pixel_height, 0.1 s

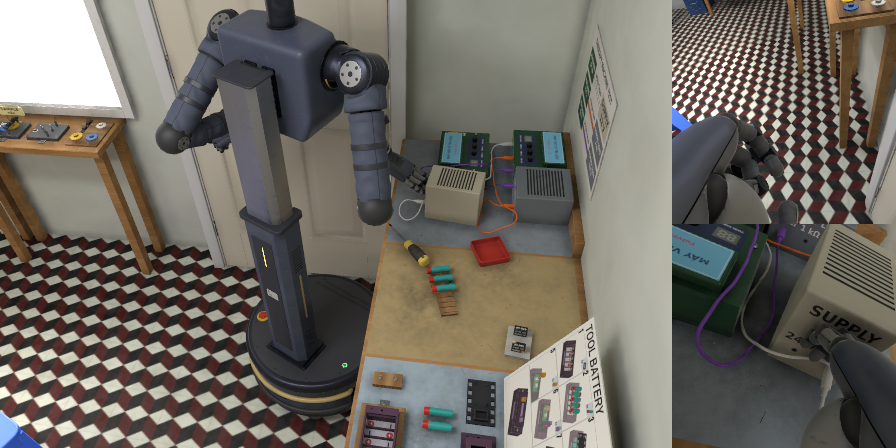R 119 1246 1504, 1 97 24, 92 9 -38, 96, tips 15 -36 106, 20 129 107, 2 125 112, -13 131 104, -31 125 83. L -467 1229 1740, -8 91 41, 98 0 19, 11, tips 17 -28 106, 18 -66 108, 7 -43 74, -10 -40 66, -21 -39 60. Base. Camera 1311, -5 68 73, 100 7 0

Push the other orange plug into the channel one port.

R409183066501498499500t501500500i501503498m500522483r500505495l500500500 L226143083500500501501t500500500i500500500m500500500r500500500l500500500 B500500500
